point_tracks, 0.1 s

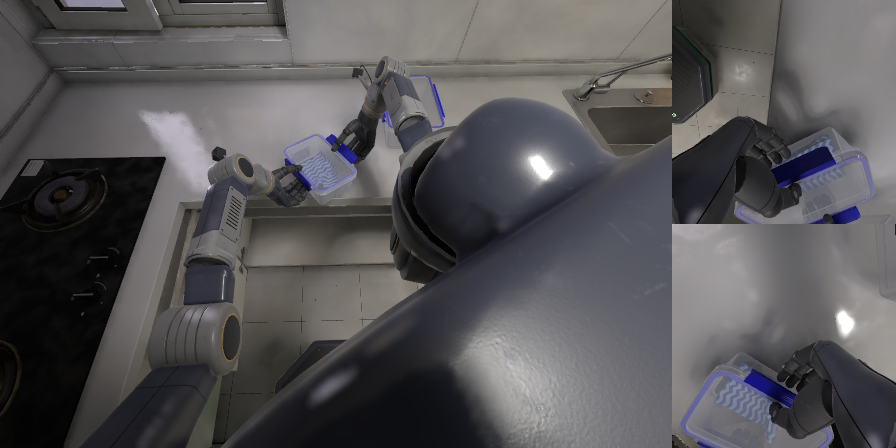R 5 -207 810, -76 64 10, 33 25 91, 27, tips 15 28 123, 21 70 125, 4 70 125, -13 71 121, -27 73 109. L -104 -126 761, 63 -48 62, 20 -67 -72, 33, tips 15 -22 124, 21 -70 125, 4 -71 125, -13 -71 121, -27 -73 110. Camera 1453, 0 -50 -87
0: (369.2, 121.9, 0.798)
1: (334.0, 146.2, 0.788)
2: (339.3, 154.2, 0.831)
3: (0.015, 0.028, 0.123)
4: (0.021, 0.070, 0.125)
5: (0.004, 0.070, 0.125)
6: (-0.013, 0.071, 0.121)
7: (-0.027, 0.073, 0.109)
10: (261.0, 194.3, 0.687)
11: (297.2, 167.8, 0.742)
12: (295.2, 183.5, 0.780)
13: (0.015, -0.022, 0.124)
14: (0.021, -0.070, 0.125)
15: (0.004, -0.071, 0.125)
16: (-0.013, -0.071, 0.121)
17: (-0.027, -0.073, 0.110)

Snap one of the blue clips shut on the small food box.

0: (368.8, 124.4, 0.804)
1: (334.8, 150.1, 0.801)
2: (338.5, 155.4, 0.831)
3: (0.018, 0.049, 0.117)
10: (262.4, 194.8, 0.693)
11: (298.3, 168.9, 0.749)
12: (296.2, 183.9, 0.786)
13: (0.014, -0.024, 0.125)
